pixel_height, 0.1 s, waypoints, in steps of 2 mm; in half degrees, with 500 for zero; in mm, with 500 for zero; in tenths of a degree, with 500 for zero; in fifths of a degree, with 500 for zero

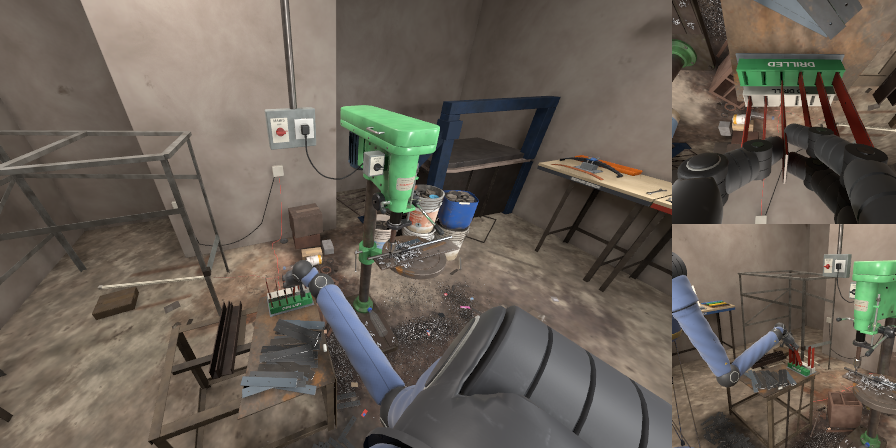R -189 846 848, -26 78 58, -94 -7 -32, 0, tips 0 -9 176, 15 9 178, -15 10 178. Base. Head -45 32. Camera 1084, 0 53 85, 100 0 0

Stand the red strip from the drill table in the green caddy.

R294282114501499500500t500528484i500478489m500477488 B500500500 E501500
